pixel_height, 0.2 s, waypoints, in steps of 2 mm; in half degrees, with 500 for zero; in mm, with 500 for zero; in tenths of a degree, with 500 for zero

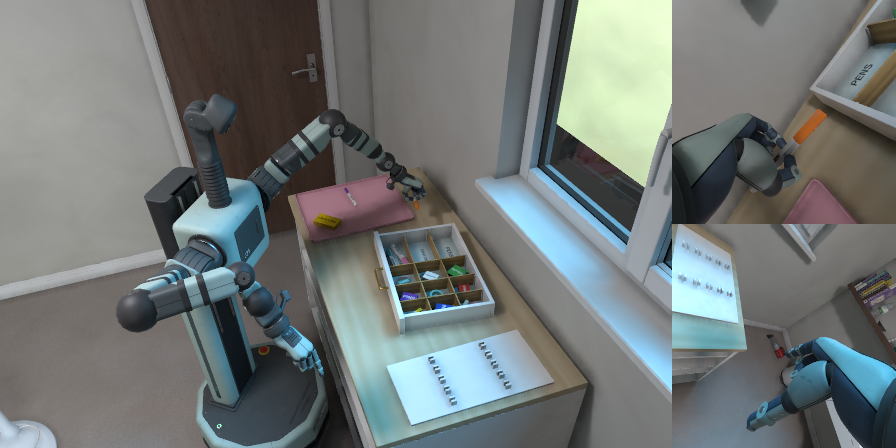R -167 1034 812, 1 100 0, 82 -1 -58, 61, tips 13 -11 103, 12 90 104, 5 37 62, -8 34 55. L 196 1166 1644, 4 100 -1, -100 4 -5, 4, tips 14 -27 90, 15 -49 91, 6 -37 56, -8 -35 50. Base. Camera 2025, -5 60 79, 100 9 0

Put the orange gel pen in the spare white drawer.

R303363496500500500499t500500500i500500500m500500500r500501500 L429212430500517495497t501498499i500502499m500500500r500501501 B500500500
